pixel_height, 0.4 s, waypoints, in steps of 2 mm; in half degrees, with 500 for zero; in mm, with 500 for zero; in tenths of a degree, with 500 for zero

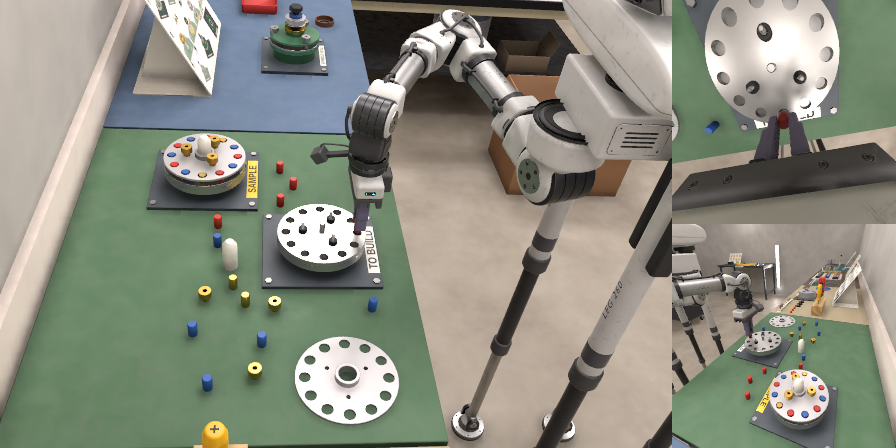R 108 788 929, 0 100 0, -9 0 100, 14. Base. Camera 1729, 5 65 76, 100 -8 0

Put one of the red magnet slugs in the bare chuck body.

R359221468500500500486 B500500500
